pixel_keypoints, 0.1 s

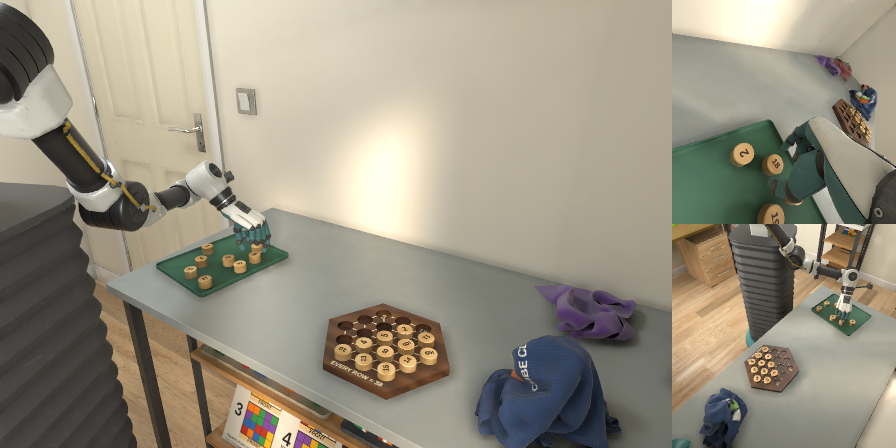R -222 62 1197, 1 92 40, 99 6 -15, 29, tips 15 16 124, 15 77 126, 6 43 74, -10 41 66, -21 39 59. Base. Camera 1359, -1 -92 -40

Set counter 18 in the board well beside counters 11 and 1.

R414473501411534501425535502t500503500i500497500m500500500r500500500l501500499 B500500500
